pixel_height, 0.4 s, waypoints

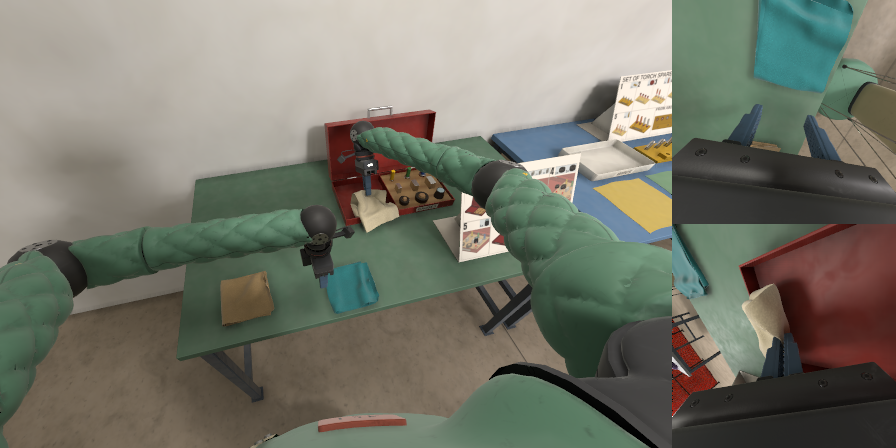R 120 716 775, 12 86 -49, -21 51 84, 3. L -43 678 403, 0 100 0, 28 1 -96, 59. Base. Head -14 49. Camera 795, 0 76 65, 100 0 0

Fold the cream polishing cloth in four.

R366191077503500501499 L319272117 B500500500
